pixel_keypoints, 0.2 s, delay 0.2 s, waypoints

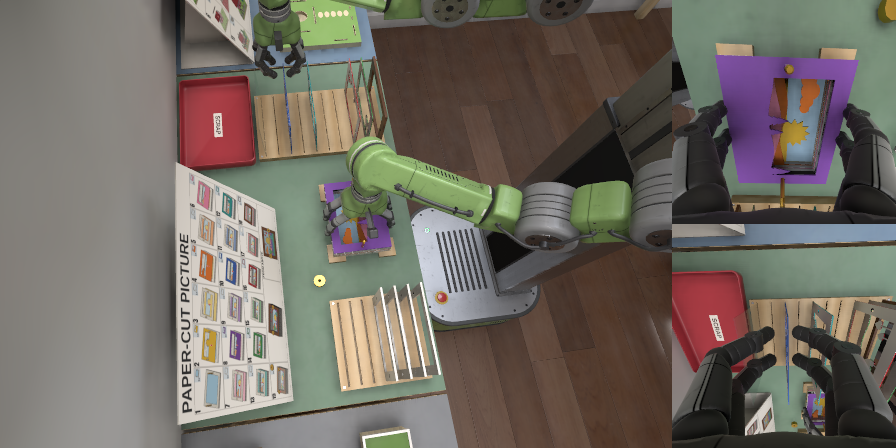R -123 -352 953, -5 35 94, 99 -11 9, 19, tips 18 -18 146, 18 17 147, -18 17 147, -18 -17 147. L 52 -8 969, -5 38 93, -99 12 -10, 125, tips 18 72 147, 18 -68 147, -18 -69 147, -18 71 146. Base. Camera 941, 5 -34 -94

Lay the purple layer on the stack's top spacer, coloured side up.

R440200500435265500455262500t500499500i500500500m500500500r500500500 L527461505489501504554488505t500501500i500499500m500499500r500501500 B500500500
